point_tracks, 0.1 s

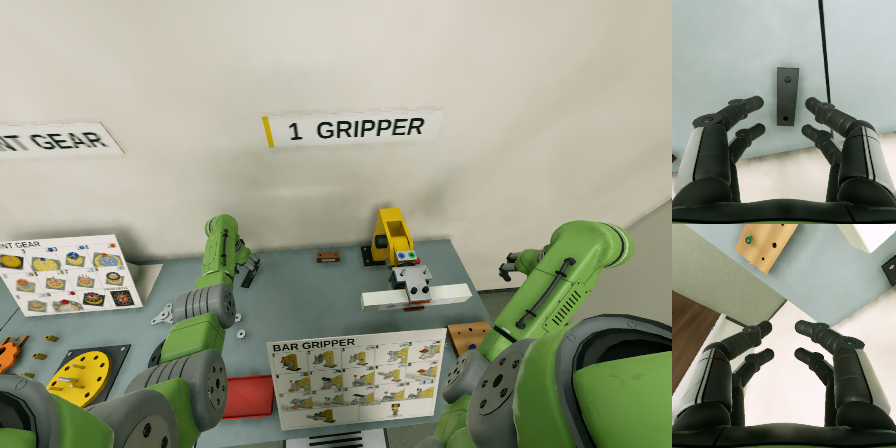R 489 143 602, 24 43 87, -71 -54 46, 24, tips 19 -20 147, 18 20 147, -18 20 147, -18 -20 146. L -360 179 906, 1 66 75, -98 -14 14, 46, tips 18 31 147, 18 -31 147, -18 -31 147, -18 31 147. Base. Camera 1614, 0 -65 -76
0: (544.4, 264.6, 0.498)
1: (528.1, 282.3, 0.592)
2: (510.2, 271.6, 0.612)
3: (0.019, -0.020, 0.147)
4: (0.018, 0.020, 0.147)
5: (-0.018, 0.020, 0.147)
6: (-0.018, -0.020, 0.146)
10: (234.9, 250.7, 0.816)
11: (237.5, 266.4, 0.910)
12: (252.7, 269.2, 0.901)
13: (0.018, 0.031, 0.147)
14: (0.018, -0.031, 0.147)
15: (-0.018, -0.031, 0.147)
16: (-0.018, 0.031, 0.147)
base: (0.000, 0.000, 0.000)

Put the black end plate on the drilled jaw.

0: (544.7, 264.8, 0.498)
1: (528.3, 282.4, 0.592)
2: (510.3, 271.7, 0.612)
4: (0.018, 0.021, 0.147)
5: (-0.018, 0.020, 0.146)
10: (235.0, 252.8, 0.824)
11: (237.4, 267.9, 0.919)
12: (252.6, 270.9, 0.910)
16: (-0.018, 0.030, 0.147)
